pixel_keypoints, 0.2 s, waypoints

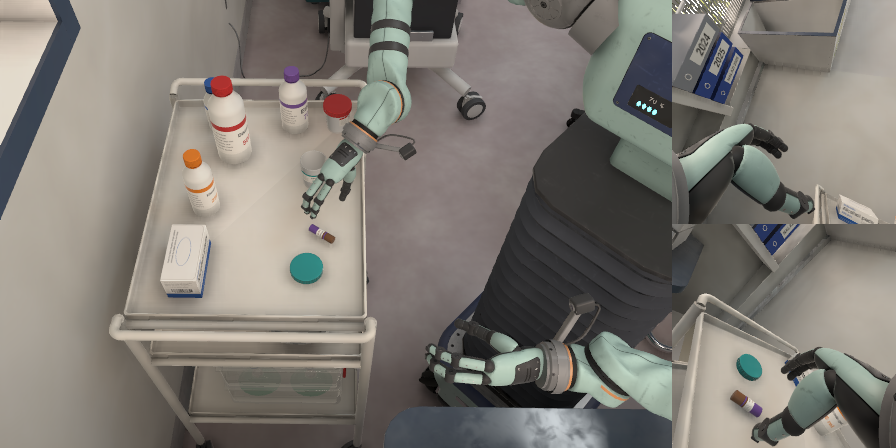R -15 -36 1048, -23 73 65, -68 36 -64, 68, tips 13 -1 104, 18 79 105, 4 80 106. L 145 147 753, -79 -32 53, 62 -35 70, 61, tips 13 -2 105, 18 -76 106, 4 -76 105. Camera 1711, 0 -58 -82

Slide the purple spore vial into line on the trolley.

R511410489507462501478502496t500500500i500500500m500500500 L702733501626648500596694500t500500500i500500500m500500500
